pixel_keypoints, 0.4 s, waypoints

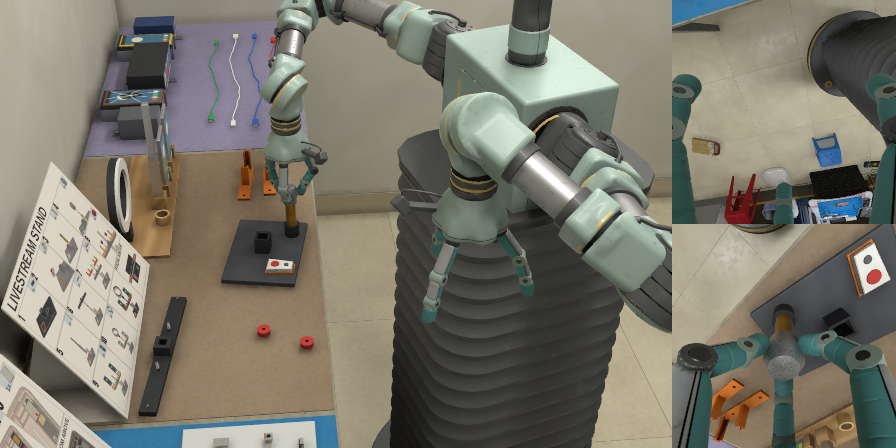R -96 -67 1863, 1 81 59, -94 22 -28, 30, tips 0 -23 146, 19 11 146, -20 12 146. L 173 76 1208, 1 81 59, -35 -55 76, 142, tips 0 82 147, 71 -41 147, -71 -41 147. Base. Camera 1959, -1 -81 -59

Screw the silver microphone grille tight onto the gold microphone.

R449379500460452499444456502t500515494i481488489m519490490 L633474500601532500656640500 B500500500
